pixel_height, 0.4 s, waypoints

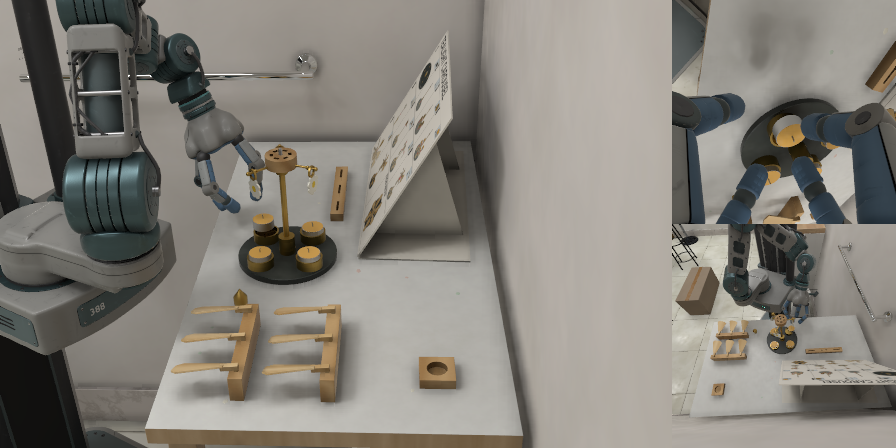R -184 718 1301, 40 89 -22, 78 -46 -42, 62, tips 0 -58 158, 33 0 157, 0 23 158, -35 0 158. Base. Camera 803, -2 52 86, 100 3 0

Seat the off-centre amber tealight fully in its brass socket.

R243194086500500500477i501500501m500475486r500500500 B500500500
